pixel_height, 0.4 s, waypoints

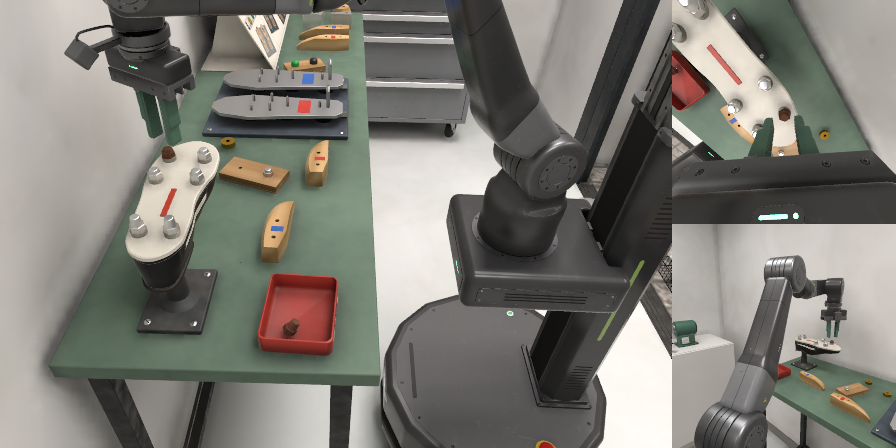R -241 398 662, 0 100 0, -85 0 52, 27. Base. Camera 595, 1 65 76, 100 -2 0

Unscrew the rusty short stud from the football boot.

R166147170500498500500 B500500500
